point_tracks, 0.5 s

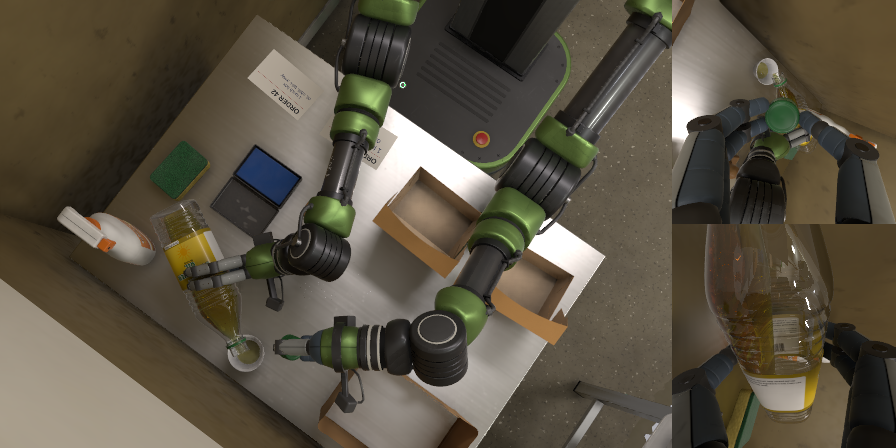R -224 86 1168, -95 21 22, -20 8 -98, 66, tips 0 -44 145, 12 39 146, -12 39 146. L -61 183 1016, -62 15 77, -79 -13 -60, 29, tips 0 23 145, 12 -23 146, -12 -23 146. Camera 1258, 0 -13 -99
0: (269.1, 259.1, 1.142)
1: (212.8, 269.7, 1.210)
2: (193.1, 277.5, 1.127)
3: (0.000, -0.044, 0.145)
4: (0.012, 0.039, 0.146)
5: (-0.012, 0.039, 0.146)
10: (344.9, 346.6, 0.923)
11: (280.1, 346.7, 1.001)
12: (307.5, 347.4, 1.031)
13: (0.000, 0.023, 0.145)
14: (0.012, -0.023, 0.146)
15: (-0.012, -0.023, 0.146)

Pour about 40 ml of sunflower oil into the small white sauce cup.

0: (269.4, 259.2, 1.139)
1: (211.0, 269.8, 1.199)
2: (195.0, 277.0, 1.130)
3: (0.000, -0.012, 0.138)
4: (0.012, 0.013, 0.140)
5: (-0.012, 0.014, 0.141)
10: (344.9, 346.4, 0.923)
11: (284.3, 346.7, 1.006)
12: (303.4, 347.2, 1.026)
13: (0.000, 0.015, 0.143)
14: (0.012, -0.016, 0.144)
15: (-0.012, -0.016, 0.144)
